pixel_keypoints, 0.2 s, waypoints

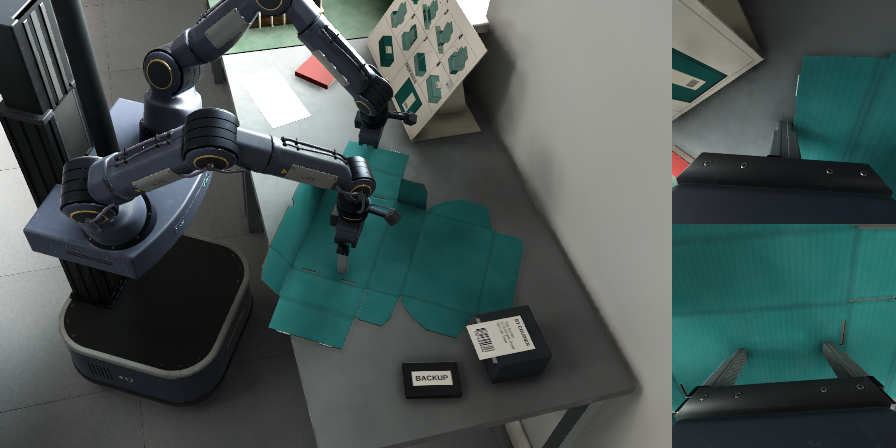R 31 51 1600, -4 63 77, -28 74 -61, 110. L 97 -209 1815, 6 34 94, -29 91 -31, 0. Base. Camera 2037, 4 -63 -78

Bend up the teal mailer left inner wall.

R515485506519504506504570506 L536345497535386496538372498 B500500500
